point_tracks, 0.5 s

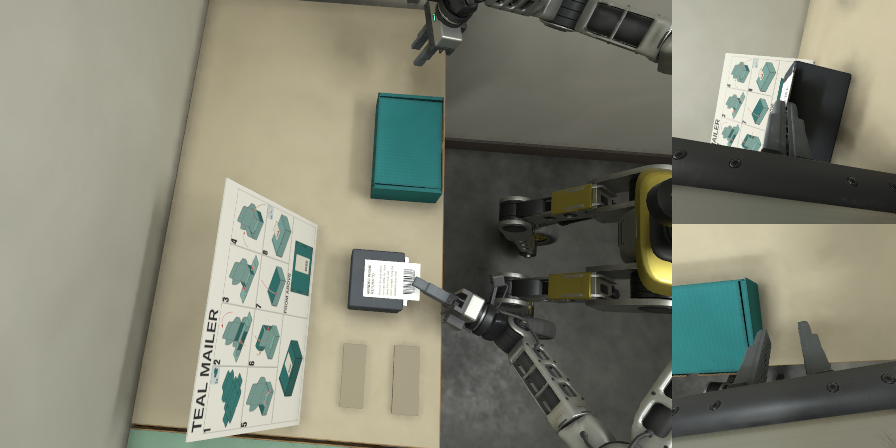R 180 -371 998, -32 27 91, -6 -96 27, 31. L 169 122 938, -87 -47 12, -1 27 96, 0. Base. Camera 1011, 1 -27 -96
0: (448.1, 13.7, 0.890)
1: (419.3, 61.9, 0.992)
2: (416.7, 41.5, 1.005)
10: (471.3, 312.2, 0.924)
11: (416.9, 283.6, 0.948)
12: (418.7, 282.2, 0.929)
base: (0.000, 0.000, 0.000)

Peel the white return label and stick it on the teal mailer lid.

0: (448.3, 13.7, 0.889)
1: (419.3, 61.8, 0.991)
2: (416.8, 41.5, 1.005)
10: (477.0, 312.1, 0.899)
11: (421.0, 282.7, 0.923)
12: (423.0, 281.3, 0.904)
